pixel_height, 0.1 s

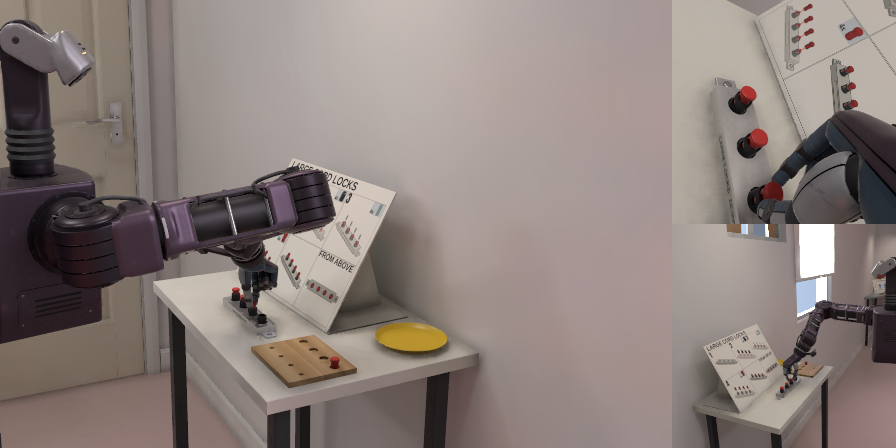R -152 540 1441, 0 100 0, 29 0 96, 5, tips 13 26 105, 13 51 106, 5 37 59, -8 34 53, -18 33 48. Base. Camera 583, 1 25 97, 100 -2 0

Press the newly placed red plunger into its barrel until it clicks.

R252299046500500500495t501505499i501495499m500500500r500500498l500500499 B500500500
